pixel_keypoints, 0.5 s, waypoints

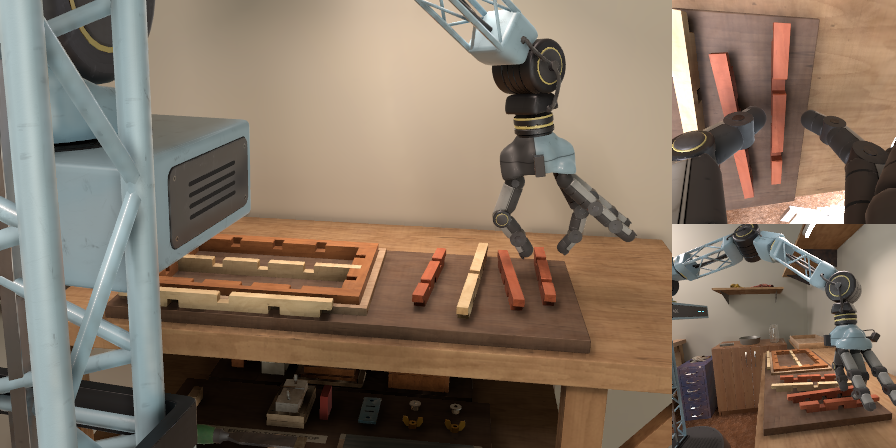R 331 29 1333, 15 96 24, 98 -10 -19, 36, tips 0 -31 176, 30 125 157, 0 28 178, -30 122 159. Base. Camera 1308, 1 -96 -27

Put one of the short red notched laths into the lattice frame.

R698428501689539501722534502t500503500i500499500m500497500r500503497 B500500500
